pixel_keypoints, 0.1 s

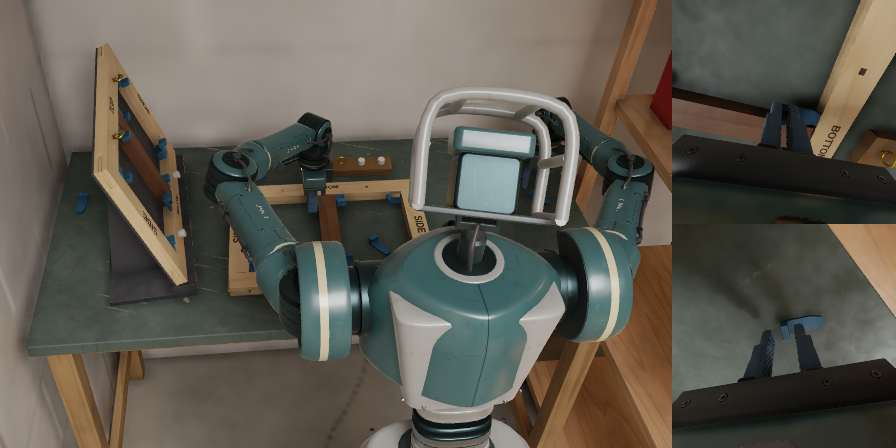R 472 -94 1787, -4 74 67, 88 35 -33, 26. L -55 -44 1705, -4 74 67, -12 -67 73, 8. Base. Camera 1149, 4 -74 -67

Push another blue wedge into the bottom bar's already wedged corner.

R706381501685437501704446501 L476407501475465499476473503 B500500500
